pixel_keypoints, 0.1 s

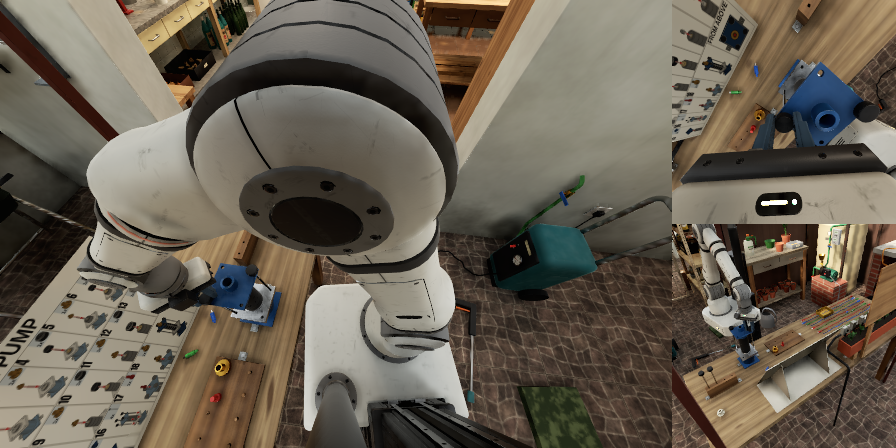R -297 164 506, 0 52 85, 84 -47 28, 25. Base. Camera 788, 0 -52 -86

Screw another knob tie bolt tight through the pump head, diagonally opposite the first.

R333585497362609509371609486 B500500500
